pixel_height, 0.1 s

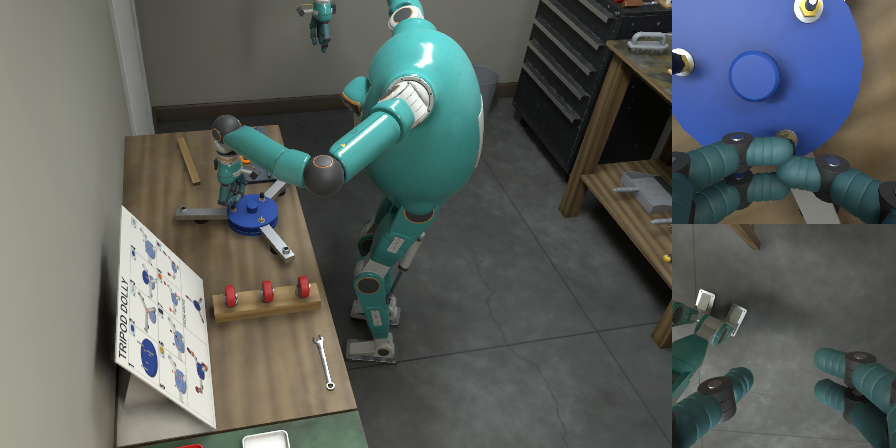R -2 977 2021, 0 100 0, -35 0 94, 40, tips 0 -29 145, 12 28 146, -12 28 146. L -223 1128 1361, 0 100 1, -35 1 -94, 0, tips 0 5 127, 12 -3 129, -12 -3 129. Base. Camera 1187, 3 66 75, 100 -5 0

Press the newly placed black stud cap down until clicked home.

R320043210500500500499t500500500i500500500m500501500 L231203053t500501501i500500501m500499501
